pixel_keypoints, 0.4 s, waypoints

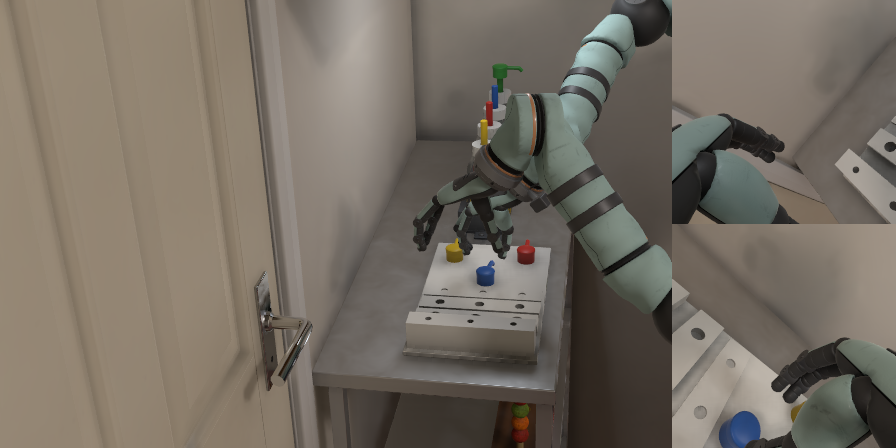R 232 39 1617, 3 89 45, -92 -15 37, 42, tips 13 12 105, 20 66 105, 6 67 105. L 165 26 1375, 7 90 43, 95 7 -31, 81, tips 13 10 103, 18 -89 104, 3 -89 105. Base. Camera 828, -7 -90 -44

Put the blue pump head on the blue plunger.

R650469512665576512630567511t500500500i500500500m500500500 L620403500660532500586523500 B500500500
